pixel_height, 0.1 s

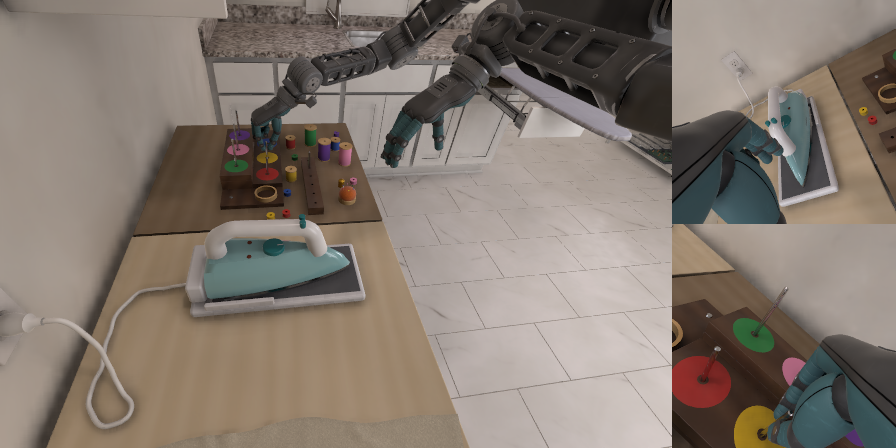R -173 502 865, -8 100 -2, -94 -8 -34, 0, tips 15 37 124, 16 55 126, 7 44 69, -10 41 61. L 165 313 554, 0 100 0, 91 0 41, 96, tips 15 12 123, 21 -106 124, 4 -106 125, -13 -107 122. Base. Camera 567, 4 68 73, 100 -6 0

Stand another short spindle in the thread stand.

R265144070500500500504t500495500i499506500m500500500r500500500 L413149255 B500500500
